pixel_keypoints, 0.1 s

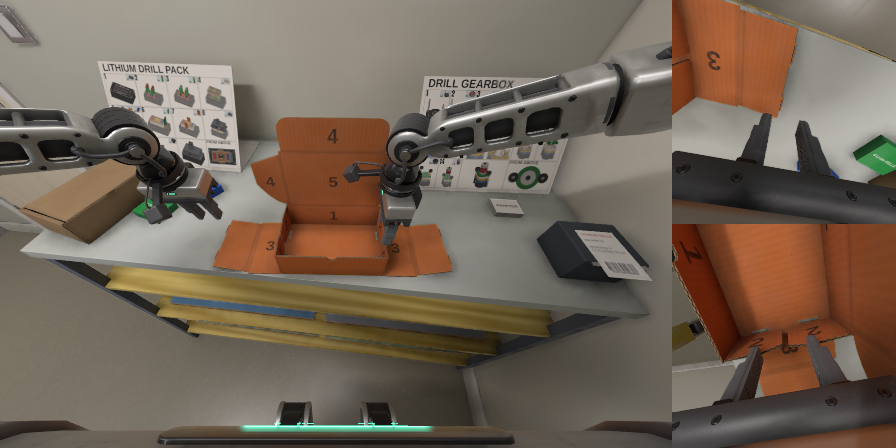R 109 10 493, -1 64 77, 3 -77 64, 52. L -284 -24 498, 5 47 88, -100 0 5, 30. Base. Head 0 50. Camera 1324, 0 -64 -76

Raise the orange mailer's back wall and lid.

R560451521550533510546492519 L332428512358483505379482506 B500500500 E500499
